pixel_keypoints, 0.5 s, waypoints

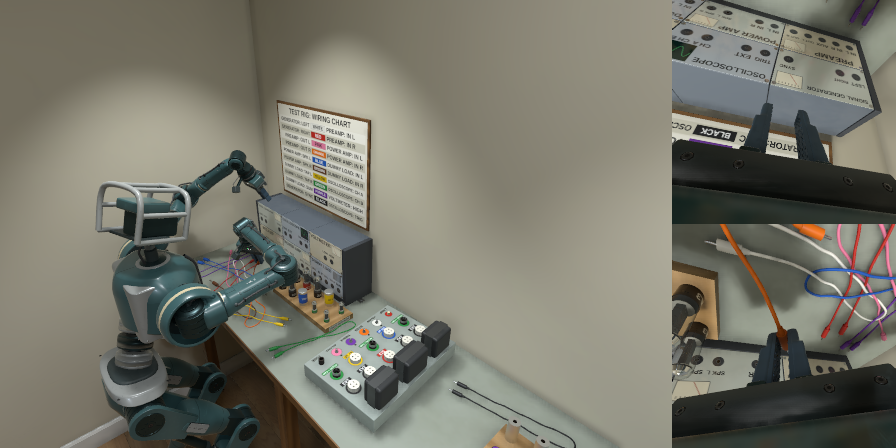R -317 149 1673, 14 65 74, -95 -12 29, 11. L -293 -113 1698, 41 63 66, -64 -31 70, 28. Base. Camera 1779, -2 -90 -44

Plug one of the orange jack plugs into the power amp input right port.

R425517532439546523436545525 L414428500 B500500500
